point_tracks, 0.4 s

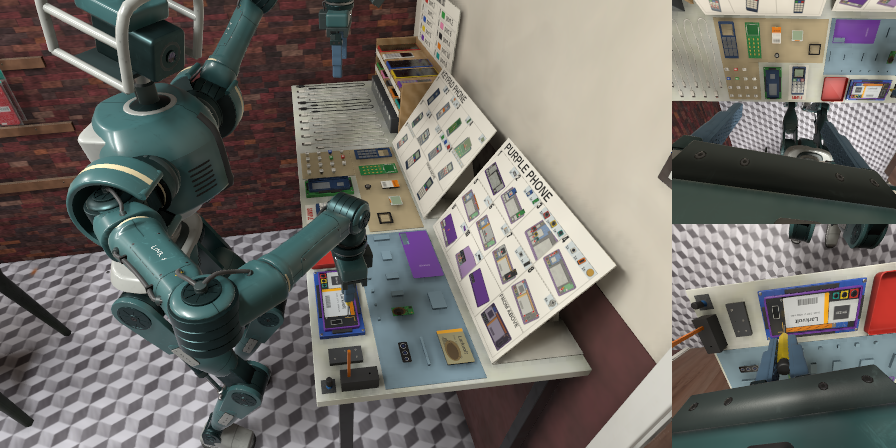R 24 139 881, 2 76 65, -22 -63 74, 13. L 10 -385 1025, 2 76 65, -11 65 -75, 110. Base. Camera 776, -2 -76 -65
0: (347.0, 248.8, 0.803)
1: (348.9, 297.2, 0.869)
2: (345.0, 285.2, 0.893)
10: (338.4, 6.4, 0.947)
11: (336.3, 71.7, 0.976)
12: (341.7, 51.7, 1.074)
base: (0.000, 0.000, 0.000)

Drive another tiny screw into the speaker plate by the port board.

0: (347.0, 250.5, 0.806)
1: (343.7, 295.2, 0.878)
2: (350.0, 289.5, 0.890)
10: (338.7, 6.7, 0.947)
11: (336.5, 71.9, 0.976)
12: (341.9, 51.9, 1.074)
